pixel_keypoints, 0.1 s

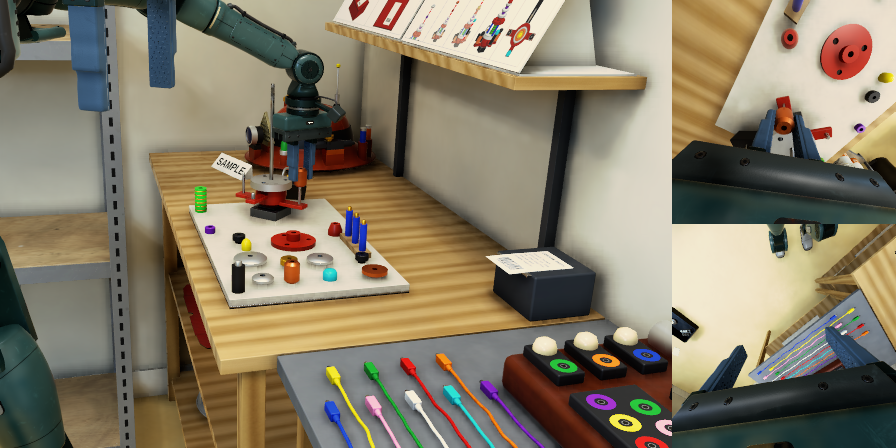R -163 -112 611, -4 95 32, 20 -31 93, 110. L -70 -99 1524, -5 95 32, -79 16 -59, 24. Base. Camera 1273, 4 -95 -32

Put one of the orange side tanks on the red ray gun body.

L466344503457435505471432501 B500500500
